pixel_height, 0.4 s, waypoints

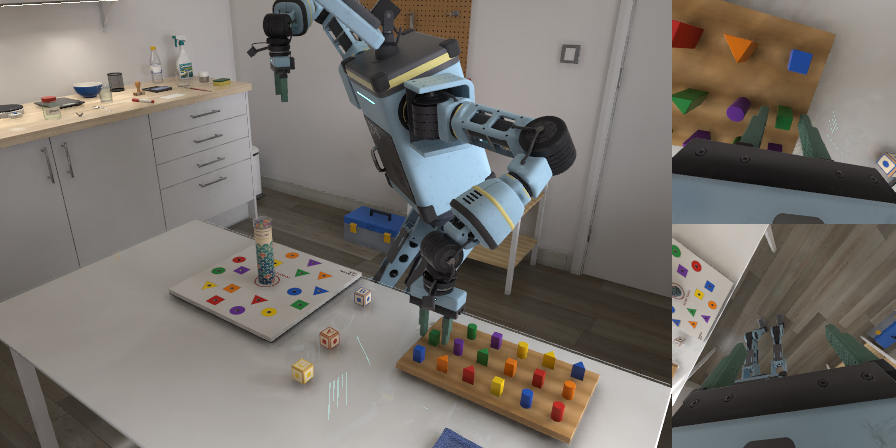R -180 353 1774, 0 100 0, -24 0 97, 110. L 208 735 1010, -1 100 1, -80 -1 60, 42. Base. Camera 778, -1 42 91, 100 1 0

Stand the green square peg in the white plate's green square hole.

R280093425500500500500 L433333044499501500458 B500500500
